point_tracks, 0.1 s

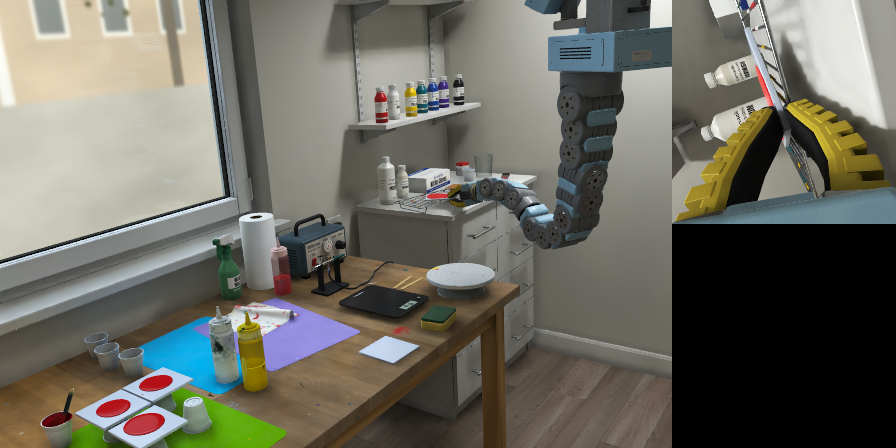R 441 -98 2428, -51 12 85, 24 97 1, 4. Base. Camera 716, -8 -96 -26
0: (472.5, 192.3, 2.326)
1: (449.8, 194.2, 2.427)
2: (451.3, 200.3, 2.428)
base: (0.000, 0.000, 0.000)

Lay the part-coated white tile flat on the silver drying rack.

0: (472.5, 192.1, 2.326)
1: (450.0, 195.1, 2.428)
2: (451.3, 200.2, 2.428)
